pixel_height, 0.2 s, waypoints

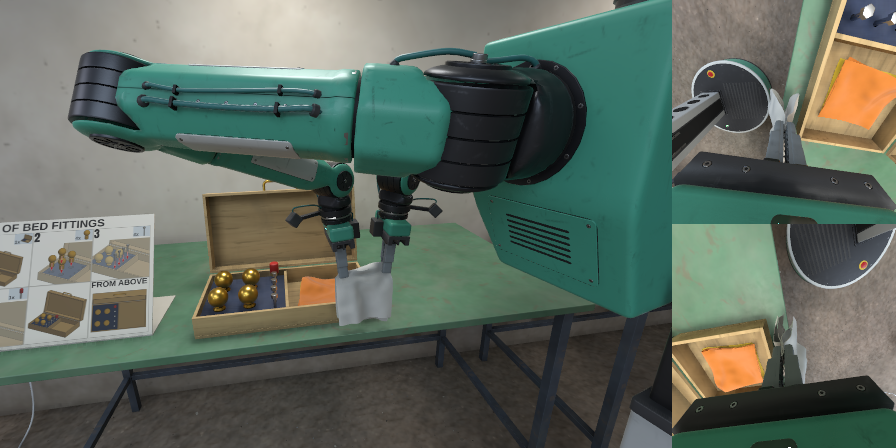R 108 329 706, -10 99 0, 17 2 -99, 3. L 9 327 682, 10 99 2, -18 -1 98, 3. Base. Camera 494, -1 30 95, 100 2 0

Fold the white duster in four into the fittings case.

R359273151499499499497 L314278152500499500497 B499501500
